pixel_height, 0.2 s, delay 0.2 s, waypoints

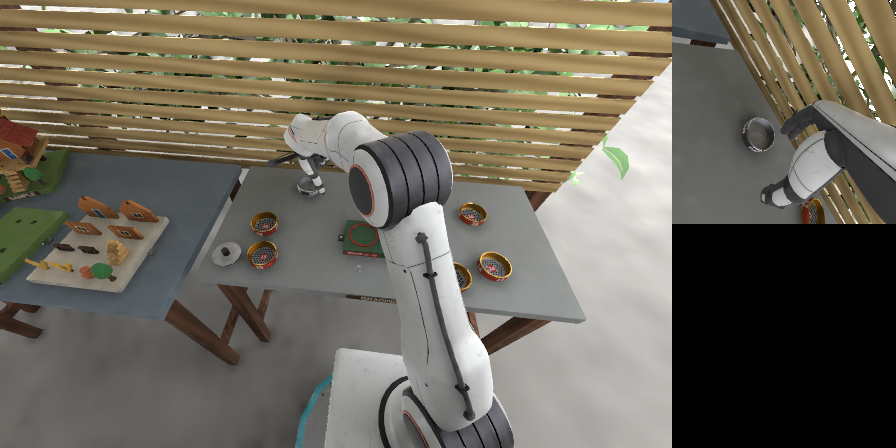R -64 626 729, 25 97 5, -23 1 97, 108, tips 21 2 177, 34 131 178, 9 131 178, -14 57 94, -30 55 85. Base. Camera 736, 0 77 63, 100 0 0

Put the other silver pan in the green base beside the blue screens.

R306175072502489499499t500500500i500500500m500500500r500500500l500500500 B500500500
